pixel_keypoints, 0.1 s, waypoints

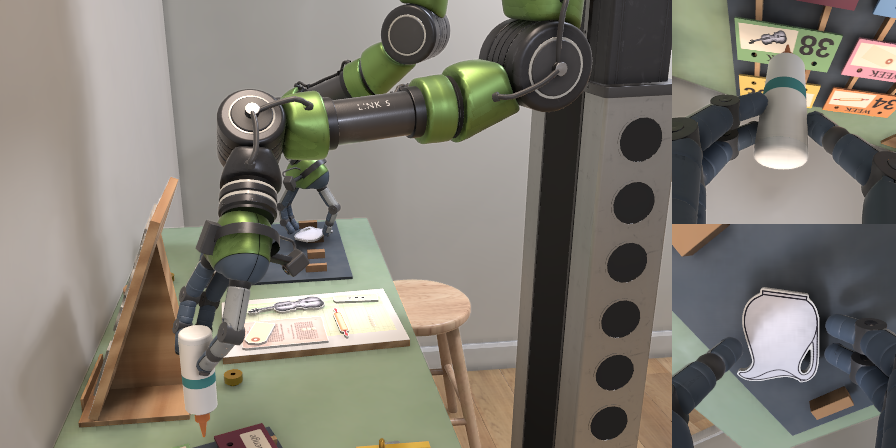R -55 6 1512, 2 94 33, -93 -10 35, 58, tips 0 -38 145, 12 37 147, -12 37 147. L -139 130 753, -36 93 11, 47 28 -84, 25, tips 0 22 145, 12 -19 147, -12 -21 146. Base. Camera 540, -2 -94 -33

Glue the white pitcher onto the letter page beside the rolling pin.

R471420500489506501458501499t500505500i500495500m500495500 L405526500370696508361677492t500485495i500513495m500512496 B500500500
